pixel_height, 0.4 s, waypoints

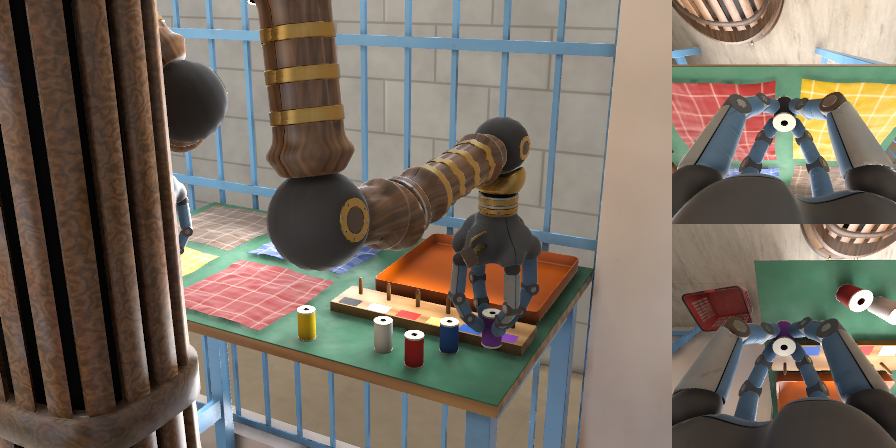R 235 551 1103, 0 100 0, -24 0 97, 26, tips 0 -22 179, 22 0 179, 0 23 179, -23 0 179. L -361 551 1405, 0 100 0, -97 0 -25, 25, tips 0 23 178, 22 0 178, 0 -22 178, -23 0 178. Base. Camera 618, -1 33 94, 100 2 0

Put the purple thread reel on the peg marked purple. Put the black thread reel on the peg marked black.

R498293100500500500485t500509496i487500493m500487493r513501494 L187240100500500500485t500490495i483500491m500516491r517500491 B500500500
